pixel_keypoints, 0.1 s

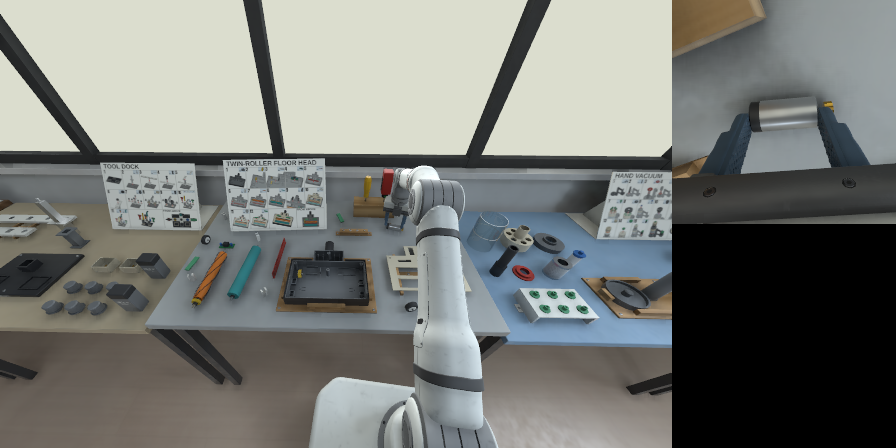R 252 -1 973, 0 75 66, 95 21 -24, 57. Base. Camera 678, 0 -75 -66

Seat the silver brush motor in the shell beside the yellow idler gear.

R562462491549493489564498494
